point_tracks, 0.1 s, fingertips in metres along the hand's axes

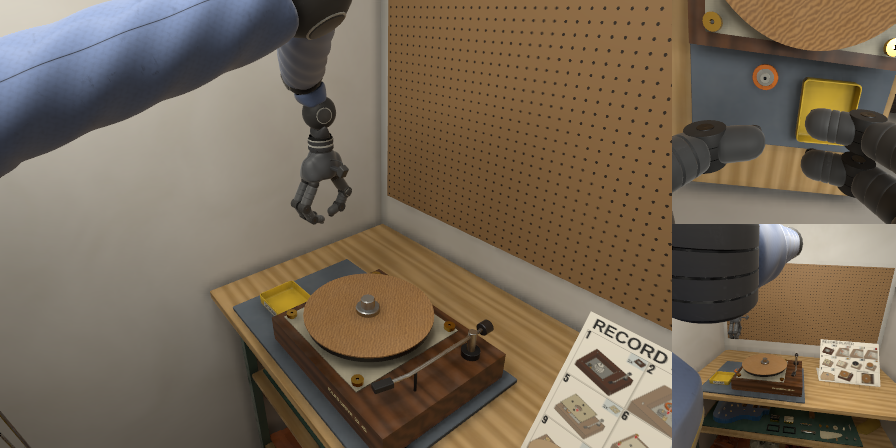R -29 -17 1138, 3 89 46, -78 31 -54, 24, tips 0 -24 158, 15 23 160, -15 23 160. Base. Camera 796, -5 -88 -47
0: (321.2, 171.3, 1.083)
1: (330.4, 213.6, 1.150)
2: (316.4, 218.9, 1.126)
3 thumb: (0.000, -0.024, 0.158)
4 index: (0.015, 0.023, 0.160)
5 middle: (-0.015, 0.023, 0.160)
base: (0.000, 0.000, 0.000)

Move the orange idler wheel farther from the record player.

0: (323.8, 183.5, 1.122)
1: (332.2, 222.7, 1.193)
2: (320.5, 229.3, 1.164)
